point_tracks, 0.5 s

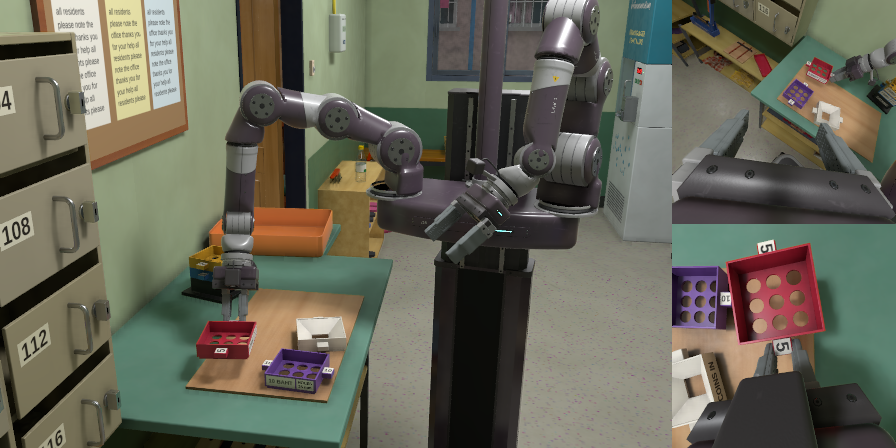R -223 217 1439, -1 98 -17, -100 0 4, 24. L 201 35 1219, -73 68 8, -25 -37 90, 94. Base. Camera 1515, 0 -95 -30
0: (235.4, 267.5, 1.460)
1: (243.4, 322.1, 1.438)
2: (223.6, 321.9, 1.440)
10: (491.2, 198.1, 1.210)
11: (431.4, 230.5, 1.271)
12: (455.5, 254.6, 1.168)
base: (0.000, 0.000, 0.000)

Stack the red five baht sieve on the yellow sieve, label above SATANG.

0: (235.9, 267.3, 1.459)
1: (238.4, 321.8, 1.437)
2: (229.4, 321.7, 1.438)
10: (491.4, 198.2, 1.210)
11: (431.4, 230.5, 1.271)
12: (455.6, 254.6, 1.168)
